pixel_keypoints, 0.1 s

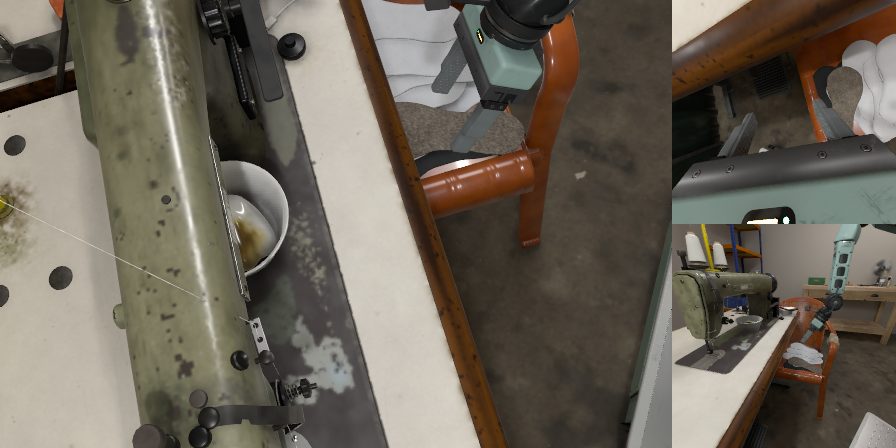R 131 -125 848, -34 57 75, -16 -82 55, 79. Camera 1455, -14 -36 -92

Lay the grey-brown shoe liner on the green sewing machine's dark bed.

R663217569617374568606280563
